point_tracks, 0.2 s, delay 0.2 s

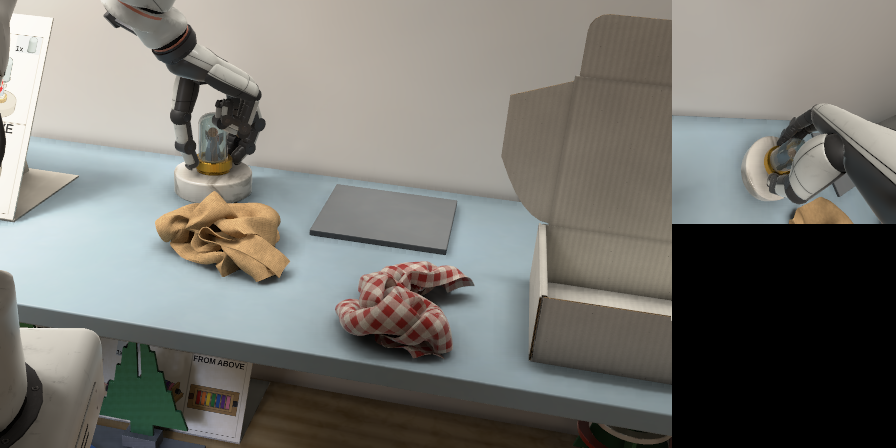R -195 -111 1350, -8 91 42, 77 -21 60, 52, tips 23 30 176, 34 104 178, 9 104 177, -14 60 80, -31 59 72. Camera 531, 6 -91 -41
0: (213.5, 78.6, 1.300)
1: (192.2, 156.3, 1.328)
2: (231.3, 149.0, 1.371)
3: (0.023, 0.030, 0.176)
4: (0.034, 0.104, 0.178)
5: (0.009, 0.104, 0.177)
6: (-0.014, 0.060, 0.080)
7: (-0.031, 0.059, 0.072)

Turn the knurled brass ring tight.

0: (212.9, 78.9, 1.302)
1: (189.9, 153.5, 1.343)
2: (234.7, 153.1, 1.357)
3: (0.023, 0.029, 0.176)
5: (0.009, 0.104, 0.178)
6: (-0.014, 0.060, 0.079)
7: (-0.030, 0.059, 0.072)
